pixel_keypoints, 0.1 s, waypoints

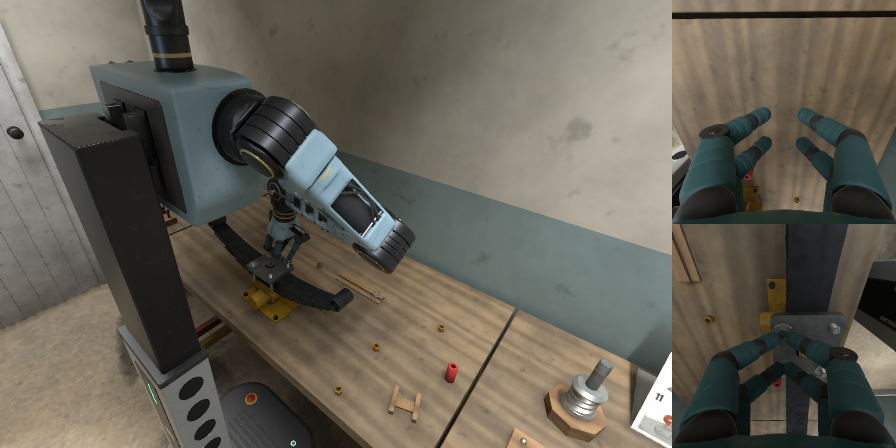R -150 85 958, -13 79 60, -66 38 -65, 6, tips 18 -12 129, 19 10 130, -19 6 128, -19 -6 128. L -397 -119 1283, -1 85 52, 67 -38 64, 27, tips 18 22 131, 19 -22 131, -19 -22 131, -19 22 131. Base. Camera 740, 2 -85 -52

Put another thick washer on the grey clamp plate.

R448496505448545501443549507t500506497i500489495m500493497r500507497 L389406500400447503388455497t501500500i500500500m500500500r500500500 B500500500
